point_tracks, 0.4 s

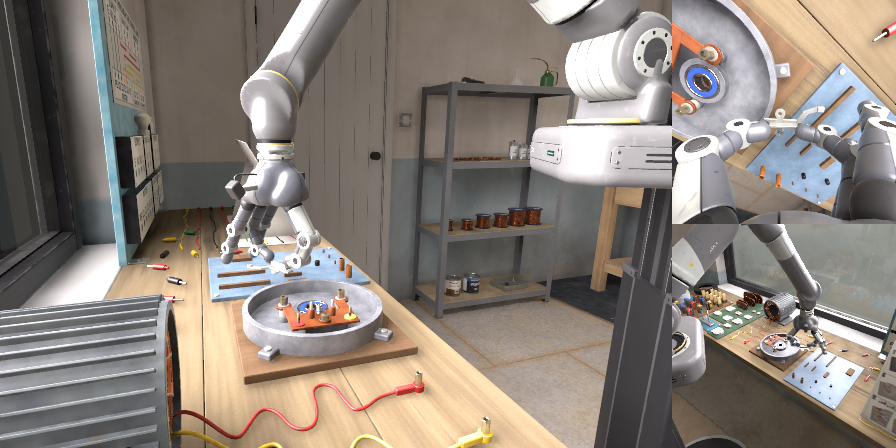R -100 67 717, 0 98 22, -79 -14 59, 30, tips 0 -29 158, 30 103 173, 0 24 160, -30 100 175. Base. Camera 286, 0 -98 -22
0: (275.7, 192.9, 0.690)
1: (288.0, 264.2, 0.702)
2: (267.6, 258.7, 0.731)
3: (0.000, -0.029, 0.158)
4: (0.030, 0.103, 0.173)
5: (0.000, 0.024, 0.160)
6: (-0.030, 0.100, 0.175)
base: (0.000, 0.000, 0.000)

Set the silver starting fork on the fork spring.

0: (301.6, 194.3, 0.592)
1: (307.2, 277.3, 0.603)
2: (298.5, 270.2, 0.633)
3: (0.000, -0.023, 0.156)
4: (0.030, 0.099, 0.175)
5: (0.000, 0.017, 0.157)
6: (-0.030, 0.099, 0.175)
